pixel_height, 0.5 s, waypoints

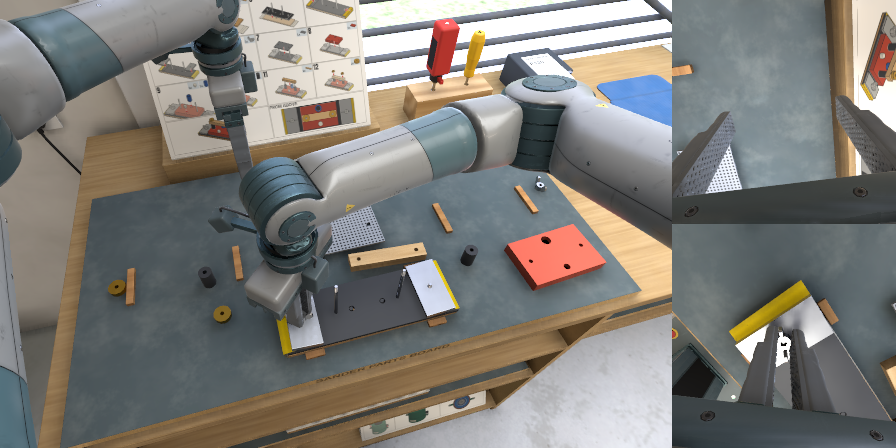R -56 571 269, 0 100 0, 47 0 88, 13. L -168 496 549, 0 100 0, -26 0 97, 105. Base. Camera 632, 0 79 61, 100 0 0

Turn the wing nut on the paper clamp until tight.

R299312060500579500539 L242149135 B500500500
